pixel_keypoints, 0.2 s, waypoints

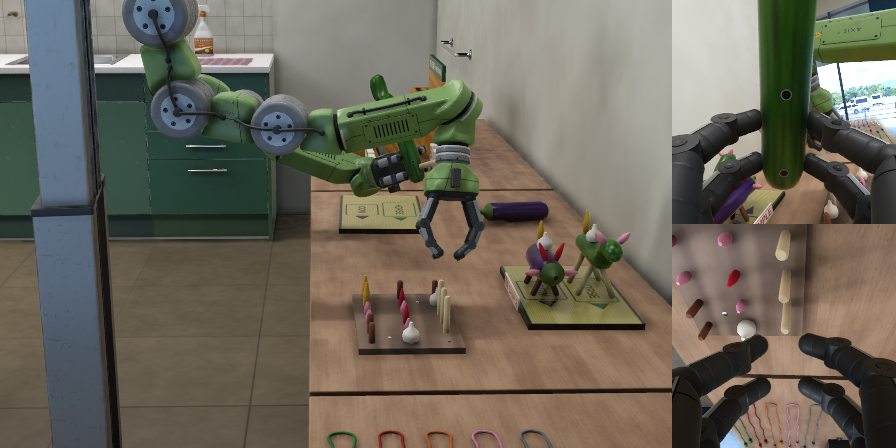R 193 46 1648, -6 99 -11, 100 6 2, 22, tips 18 -19 147, 18 19 147, -18 19 146, -18 -19 147. L 151 -122 1947, 33 -6 -94, -89 31 -34, 28, tips 18 22 146, 18 -22 146, -18 -22 146, -18 22 146. Base. Camera 646, 0 -96 -27

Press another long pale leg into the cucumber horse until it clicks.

R611479497596580490624582487i500500500m500500500r500500500 L551420500566408501580408499t500475489i500532486m500532486r500467483 B500500500
